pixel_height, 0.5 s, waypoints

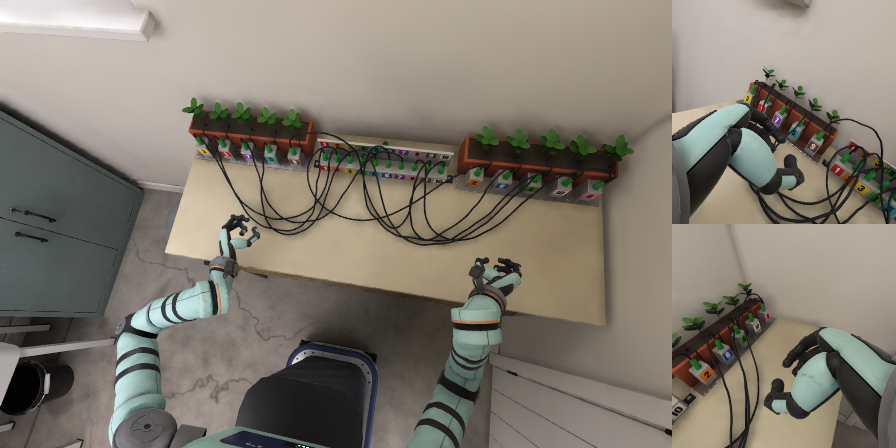R 261 751 129, -8 67 74, 99 15 -2, 10, tips 14 23 90, 14 55 91, 5 37 62. L -283 766 229, 68 39 62, 69 -5 -73, 10, tips 14 -23 90, 15 -56 92, 5 -36 62. Base. Camera 940, -10 96 28, 99 10 0

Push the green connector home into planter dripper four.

R491259191500500500499t500500501i500500500m500500500 L252223176500500500501t500500500i499500500m499500500
